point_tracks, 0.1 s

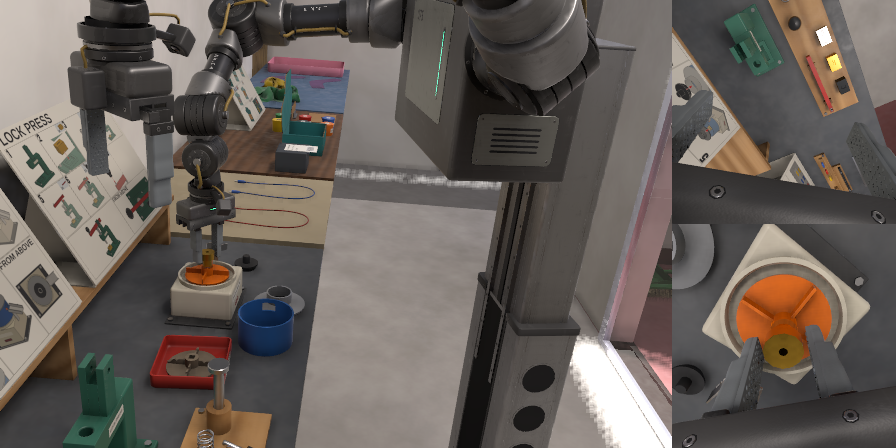R -263 60 1257, -7 92 39, -68 24 -69, 36. L -215 -48 634, -7 92 39, 73 31 -60, 110. Base. Camera 685, 7 -92 -39
0: (205.2, 197.6, 1.210)
1: (217.1, 248.8, 1.277)
2: (194.6, 256.3, 1.238)
10: (118.1, 57.3, 0.588)
11: (161.8, 194.2, 0.595)
12: (94.8, 161.0, 0.674)
base: (0.000, 0.000, 0.000)

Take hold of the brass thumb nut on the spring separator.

0: (205.1, 197.7, 1.210)
1: (214.3, 249.8, 1.271)
2: (197.4, 255.4, 1.243)
10: (118.1, 57.2, 0.588)
11: (161.8, 194.1, 0.595)
12: (94.8, 160.9, 0.674)
